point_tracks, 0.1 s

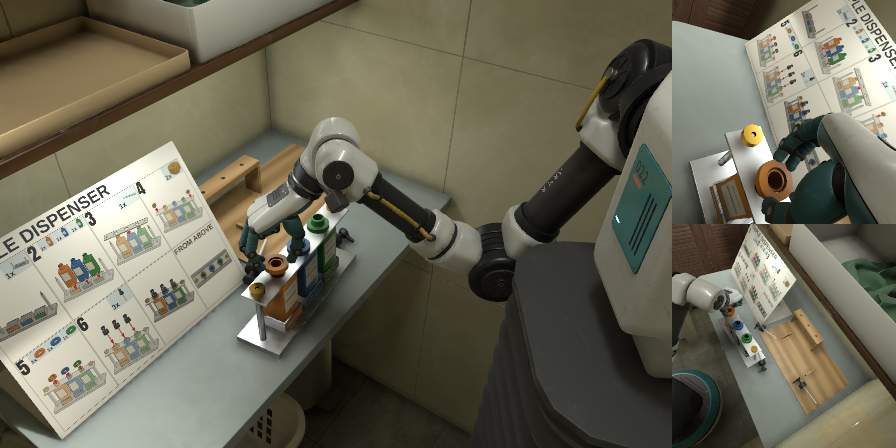R -100 58 963, 0 77 63, -98 13 -16, 35, tips 15 21 124, 24 72 125, 6 70 125, -10 43 56, -22 42 51. Base. Camera 808, 0 -77 -63
0: (269.4, 199.8, 0.887)
1: (290.8, 255.4, 0.967)
2: (258.0, 260.0, 0.958)
3: (0.015, 0.021, 0.124)
4: (0.024, 0.072, 0.125)
5: (0.006, 0.070, 0.125)
6: (-0.010, 0.043, 0.056)
7: (-0.022, 0.042, 0.051)
base: (0.000, 0.000, 0.000)

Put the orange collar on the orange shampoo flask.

0: (270.0, 202.7, 0.890)
1: (286.9, 258.4, 0.969)
2: (262.9, 261.8, 0.963)
3: (0.016, 0.032, 0.122)
4: (0.023, 0.067, 0.124)
5: (0.006, 0.065, 0.123)
